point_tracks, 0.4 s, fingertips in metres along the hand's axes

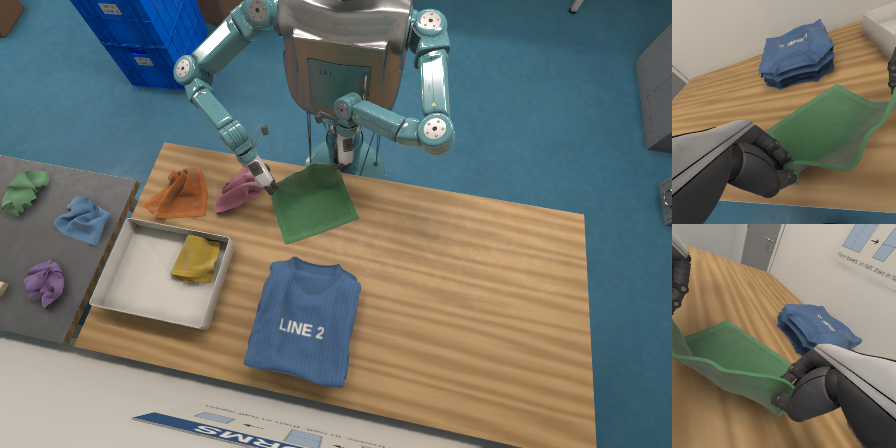R -210 -133 1228, 21 24 95, 38 87 -31, 0, tips 17 45 122, 22 55 125, 3 50 123. L -1 -211 1249, -30 20 93, -31 -94 10, 0, tips 14 -45 123, 22 -57 126, 5 -49 123. Base. Camera 1982, -1 -37 -93
0: (258.6, 170.2, 1.115)
1: (272.2, 181.3, 1.231)
2: (274.1, 186.2, 1.225)
3 thumb: (0.017, 0.045, 0.122)
4 index: (0.022, 0.055, 0.125)
5 middle: (0.003, 0.050, 0.123)
10: (346.0, 148.3, 1.137)
11: (333.8, 159.3, 1.250)
12: (335.6, 164.7, 1.248)
13 thumb: (0.014, -0.045, 0.123)
14 index: (0.022, -0.057, 0.126)
15 middle: (0.005, -0.049, 0.123)
base: (0.000, 0.000, 0.000)

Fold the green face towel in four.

0: (261.8, 180.2, 1.102)
1: (273.4, 189.1, 1.220)
2: (275.4, 194.2, 1.215)
3 thumb: (0.021, 0.078, 0.102)
4 index: (0.019, 0.028, 0.111)
5 middle: (0.005, 0.042, 0.118)
10: (349.5, 161.0, 1.121)
11: (337.3, 169.3, 1.236)
12: (339.0, 174.8, 1.234)
13 thumb: (0.018, -0.065, 0.113)
14 index: (0.020, -0.037, 0.117)
15 middle: (0.005, -0.046, 0.121)
